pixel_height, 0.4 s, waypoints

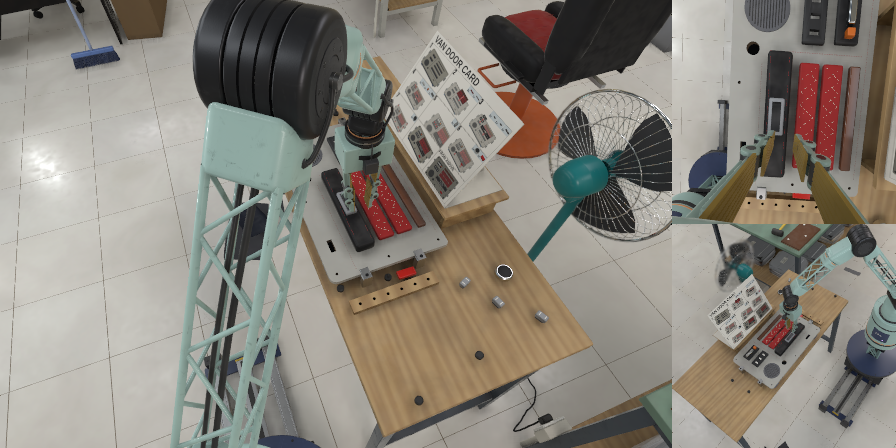R 66 894 695, 0 100 0, 96 0 29, 37. Base. Camera 1036, 0 82 57, 100 0 0

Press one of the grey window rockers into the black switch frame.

R407221148500556500500 B500500500
